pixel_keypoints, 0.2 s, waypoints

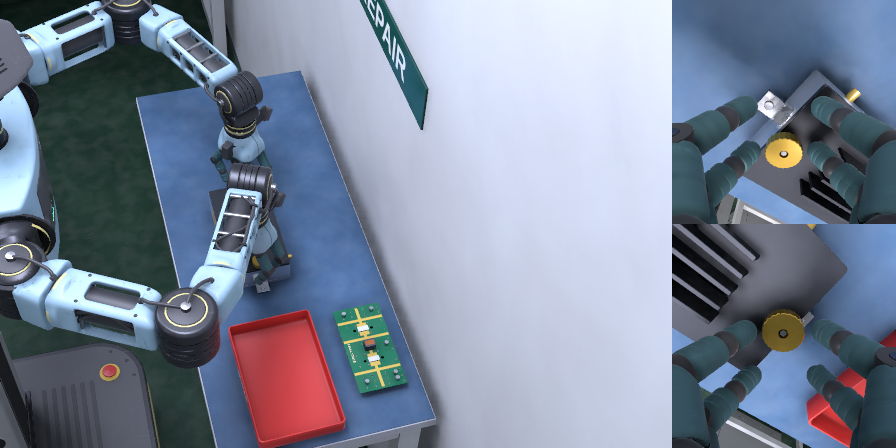R -150 76 1864, -3 64 77, 84 44 -33, 36, tips 19 -26 131, 19 26 131, -19 25 131, -19 -25 131. L -184 -92 2004, -4 64 77, 82 46 -34, 35, tips 19 26 131, 19 -25 131, -19 -25 131, -19 26 131. Base. Camera 2349, 3 -64 -77

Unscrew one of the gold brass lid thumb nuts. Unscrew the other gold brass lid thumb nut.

R411491504410540506417569501t500504500i500495500m500496500r500505500 L407369497412446495406421499t500495500i500505500m500504500r500495500 B500500500
